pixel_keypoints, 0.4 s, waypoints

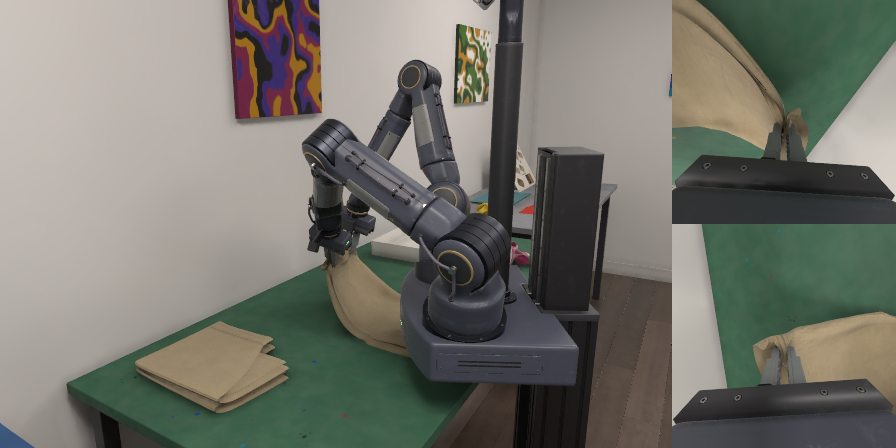R 43 74 1584, -15 88 44, 85 35 -41, 9. L -10 105 1491, 6 71 71, -84 -34 41, 7. Base. Camera 1416, -2 -97 -24

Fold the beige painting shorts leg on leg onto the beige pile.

R522477495512527495517531497 L495505495494547495499550497 B500500500
